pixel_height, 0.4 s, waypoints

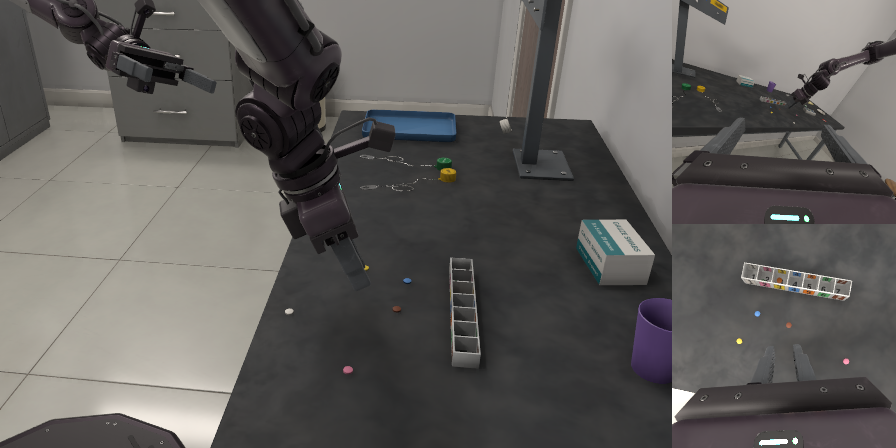R 21 410 626, 38 92 5, 14 0 -99, 26. L -248 293 990, 71 7 -70, -64 -37 -68, 110. Camera 464, 0 49 87, 100 1 0

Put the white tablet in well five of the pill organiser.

R289283041500500501500 L177078172
